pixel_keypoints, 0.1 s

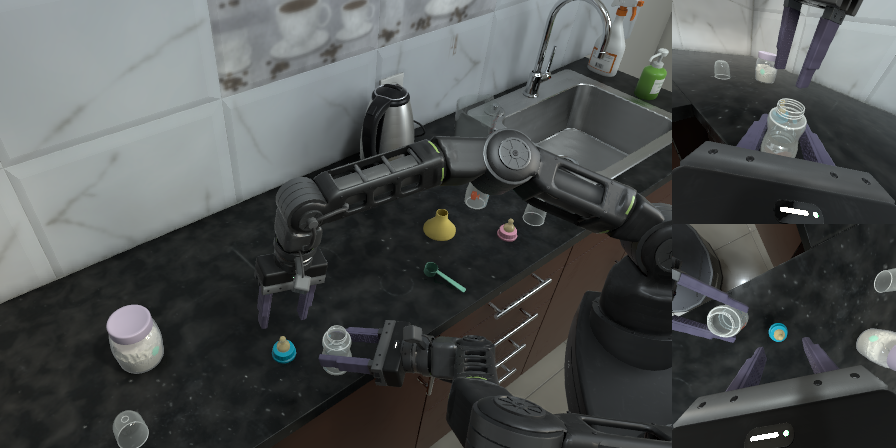R -96 165 993, -17 74 65, -90 14 -41, 64. L -8 230 1022, -92 0 39, 30 -63 72, 51. Camera 898, 1 -75 -66

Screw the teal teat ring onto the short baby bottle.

R453575508467634506427648509 L556690500499663497490701504
